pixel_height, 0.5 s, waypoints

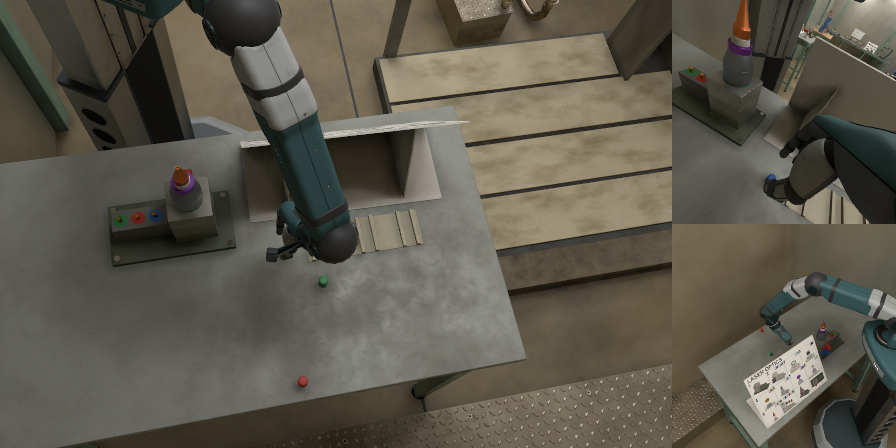R -11 1165 412, -23 95 -19, -17 16 97, 23, tips 15 21 124, 15 73 125, 6 44 74. Base. Camera 1296, 7 93 36, 100 -8 0

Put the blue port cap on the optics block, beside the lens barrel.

R292243079521470492501t500499500i500500500m500500500 B500500500
